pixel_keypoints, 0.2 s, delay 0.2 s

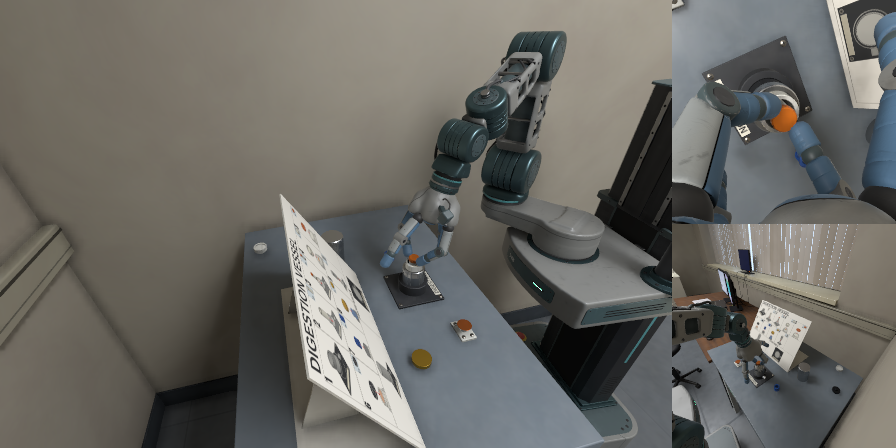R 179 69 730, -24 88 41, -58 -47 67, 18, tips 0 -17 157, 97 0 156, 0 20 157, -100 0 155. Base. Camera 572, -7 -84 -54

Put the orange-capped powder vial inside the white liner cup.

R598473500585552498571537504t500495500i500500500m500505500r500500500
